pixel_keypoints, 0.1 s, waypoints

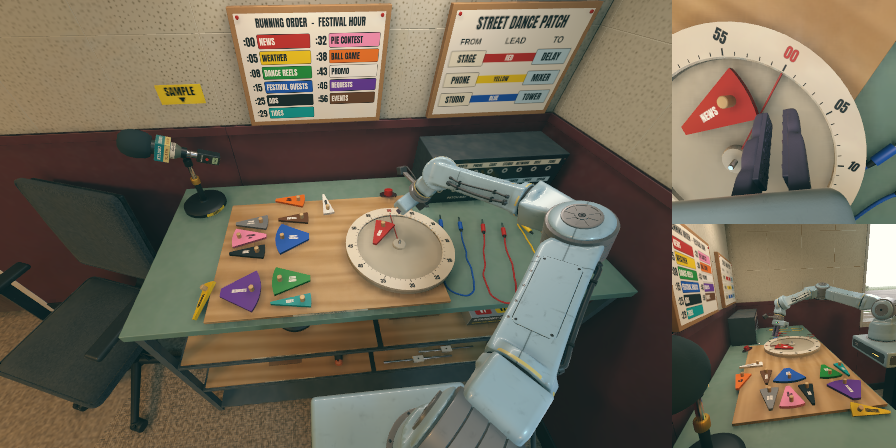R 219 -53 914, -31 43 85, 71 -49 50, 11. Camera 702, 0 -71 -71

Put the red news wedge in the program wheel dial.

R576451479554482489565473490
